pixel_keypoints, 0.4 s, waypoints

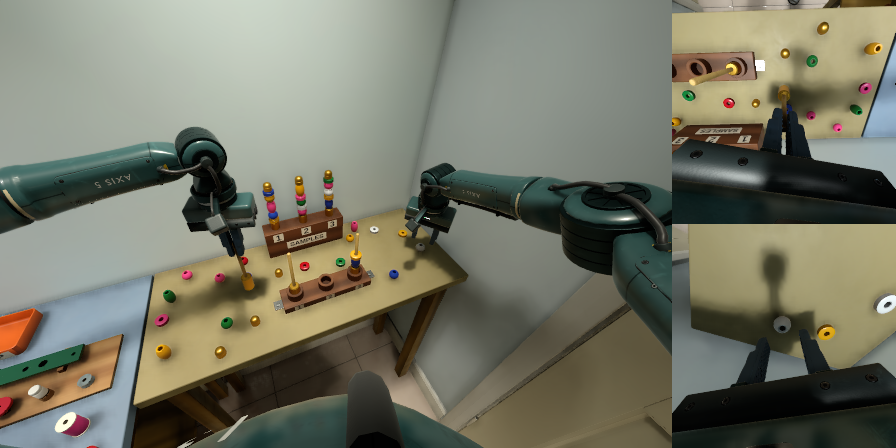R 246 35 715, 11 63 77, -86 -33 39, 40. L -203 51 518, 0 76 65, -99 8 -10, 7. Base. Camera 1328, 0 -76 -65

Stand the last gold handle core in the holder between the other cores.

R594474500 L462438518463513517474512515 B500500500
